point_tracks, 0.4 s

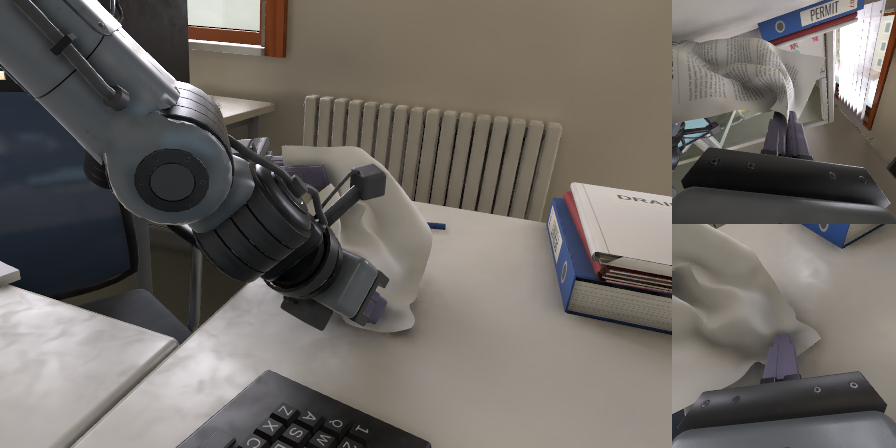R 37 87 534, 47 42 77, 73 29 -61, 0. L -22 -66 637, 97 -2 -25, 16 -72 68, 6. Base. Camera 291, 7 -93 -36
0: (311.9, 264.5, 0.441)
1: (362.5, 301.9, 0.540)
2: (377.2, 309.4, 0.527)
10: (230.1, 174.8, 0.667)
11: (319.2, 163.8, 0.646)
12: (315.3, 177.3, 0.628)
base: (0.000, 0.000, 0.000)

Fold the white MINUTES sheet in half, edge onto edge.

0: (310.7, 266.0, 0.442)
1: (361.2, 303.8, 0.540)
2: (375.8, 311.3, 0.528)
10: (239.5, 168.6, 0.692)
11: (327.6, 166.8, 0.689)
12: (325.8, 169.1, 0.670)
base: (0.000, 0.000, -0.001)
